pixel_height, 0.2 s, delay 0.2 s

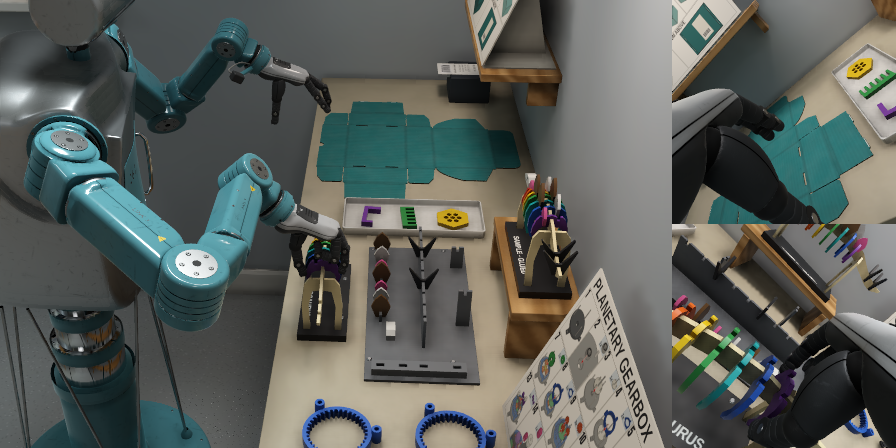R -24 885 1232, 10 99 0, 99 -10 -5, 36, tips 15 11 124, 15 79 125, 6 45 63. L -80 826 1734, 20 98 2, -97 21 -11, 96, tips 15 12 123, 21 -106 124, 4 -106 125. Base. Camera 1013, 0 54 84, 100 0 0

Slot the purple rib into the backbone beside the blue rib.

R322271120500500500485t501514498i501487498m500500500 L300112187500500500500
